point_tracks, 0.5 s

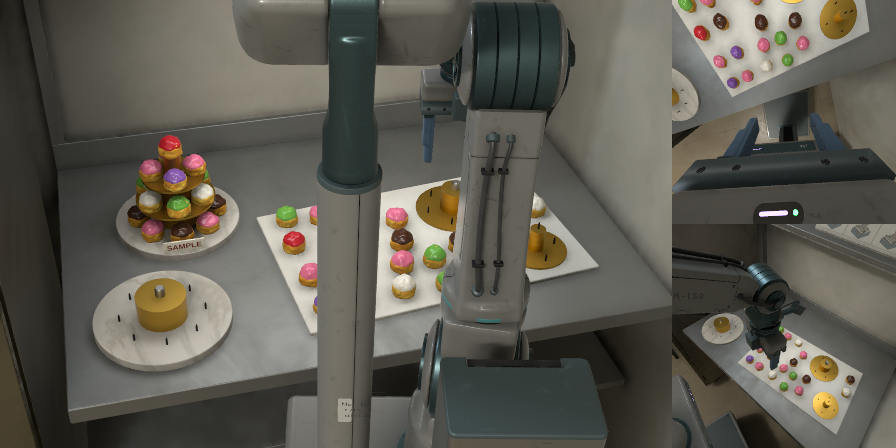R 169 -101 1360, -1 80 61, 100 1 0, 69. Camera 1068, 1 -79 -61
0: (463.1, 75.1, 1.288)
1: (423.8, 150.8, 1.360)
2: (487.1, 151.5, 1.360)

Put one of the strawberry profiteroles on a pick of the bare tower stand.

0: (407.3, 115.7, 1.360)
1: (378.4, 185.5, 1.433)
2: (427.1, 186.0, 1.433)
